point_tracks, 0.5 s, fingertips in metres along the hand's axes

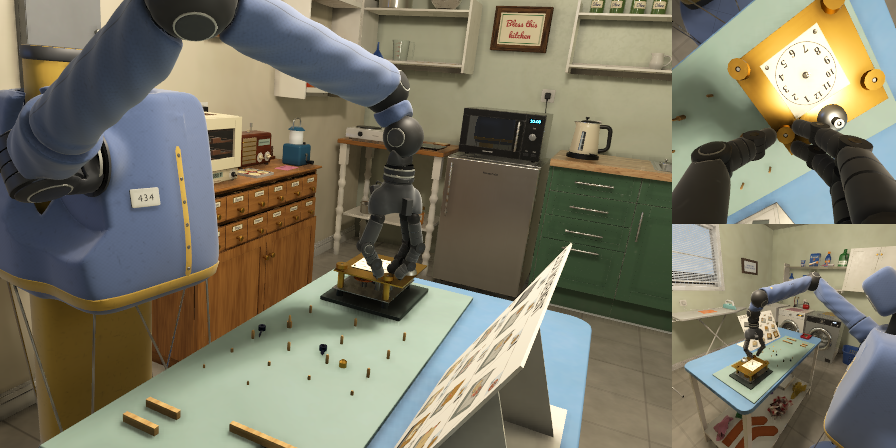R 105 88 1091, -9 96 27, 90 -4 43, 18, tips 0 -21 176, 15 19 178, -15 20 178. Base. Camera 472, 8 -96 -26
0: (393.7, 209.1, 1.059)
1: (378.7, 267.3, 1.082)
2: (395.0, 265.8, 1.099)
3 thumb: (0.000, -0.021, 0.176)
4 index: (0.015, 0.019, 0.178)
5 middle: (-0.015, 0.020, 0.178)
base: (0.000, 0.000, 0.000)

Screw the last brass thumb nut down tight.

0: (394.7, 210.3, 1.058)
1: (387.4, 271.0, 1.072)
2: (388.1, 264.7, 1.108)
3 thumb: (0.000, -0.020, 0.177)
5 middle: (-0.015, 0.019, 0.178)
